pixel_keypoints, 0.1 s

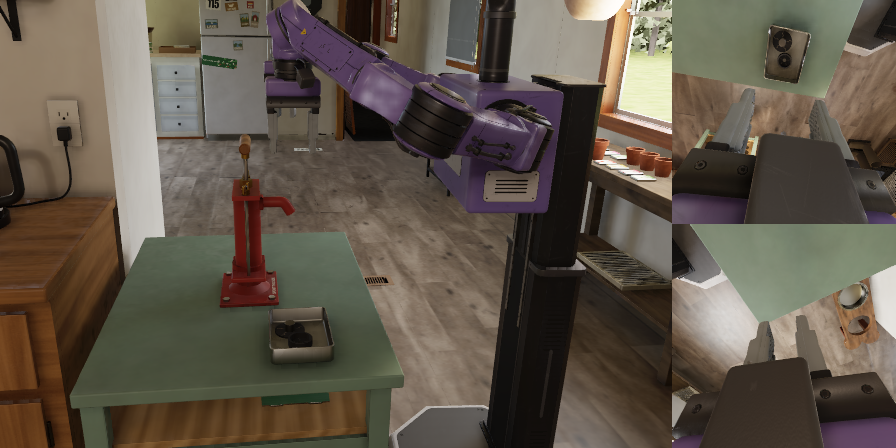R -126 -280 1493, -2 94 33, -99 -6 14, 26. L -79 -142 1096, -2 94 34, 99 -2 13, 60. Base. Camera 616, 2 -94 -33

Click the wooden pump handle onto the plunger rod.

R448258500458332501440331501 L461287487484388487439389487 B500500500
